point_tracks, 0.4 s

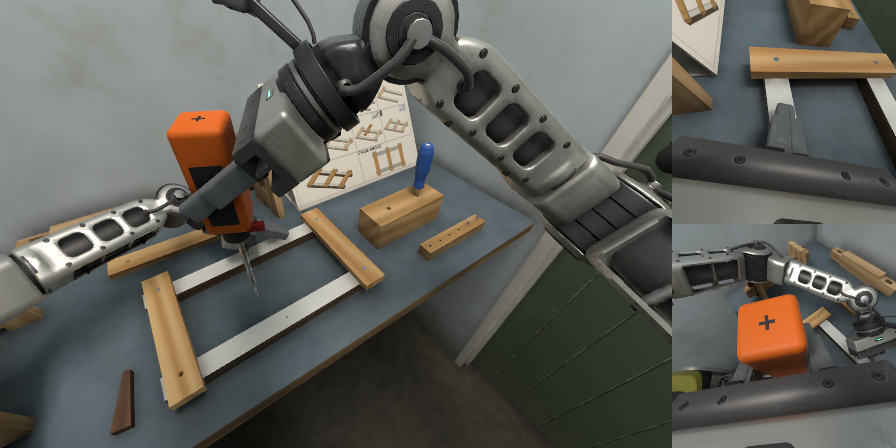R -123 -32 262, -81 50 31, -14 -67 73, 42. L -116 20 600, 78 24 57, 31 64 -70, 0. Base. Camera 457, 0 -74 -68
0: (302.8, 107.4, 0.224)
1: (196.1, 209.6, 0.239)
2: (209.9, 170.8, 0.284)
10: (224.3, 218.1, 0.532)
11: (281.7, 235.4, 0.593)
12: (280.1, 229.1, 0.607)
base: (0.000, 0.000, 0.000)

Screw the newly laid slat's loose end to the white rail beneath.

0: (192.2, 155.0, 0.214)
1: (93.3, 255.2, 0.231)
2: (100.4, 237.5, 0.246)
10: (224.7, 219.5, 0.533)
11: (281.8, 237.1, 0.595)
12: (280.1, 230.9, 0.609)
